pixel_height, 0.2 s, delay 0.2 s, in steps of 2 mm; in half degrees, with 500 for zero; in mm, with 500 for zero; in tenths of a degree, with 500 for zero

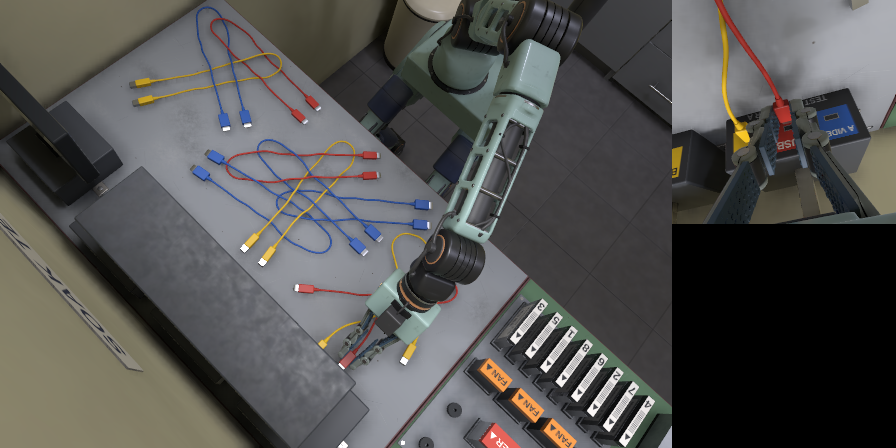R 138 911 73, -40 82 -42, 72 -1 -70, 15. Base. Camera 1786, 11 94 32, 99 -12 0

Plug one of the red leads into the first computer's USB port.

R348358438500499501485 B500500500
